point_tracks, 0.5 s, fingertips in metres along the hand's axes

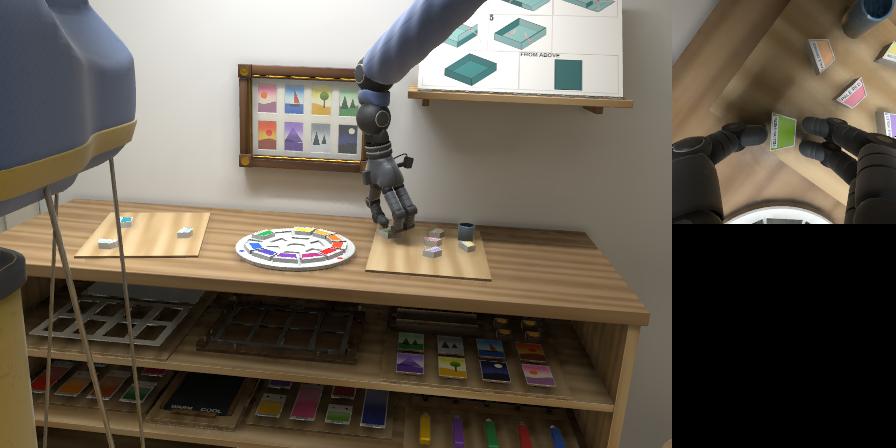R 130 11 1512, 18 93 32, 45 21 -87, 38, tips 0 -31 159, 15 29 161, -15 29 160. Base. Camera 1263, 3 -96 -29
0: (382.7, 178.8, 1.473)
1: (384.3, 225.0, 1.537)
2: (397.2, 230.4, 1.487)
3 thumb: (0.000, -0.031, 0.159)
4 index: (0.015, 0.029, 0.161)
5 middle: (-0.015, 0.029, 0.160)
base: (0.000, 0.000, 0.000)

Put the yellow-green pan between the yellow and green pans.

0: (382.4, 182.3, 1.476)
1: (385.5, 228.9, 1.534)
2: (395.2, 233.0, 1.496)
3 thumb: (0.000, -0.026, 0.159)
4 index: (0.015, 0.021, 0.160)
5 middle: (-0.015, 0.022, 0.160)
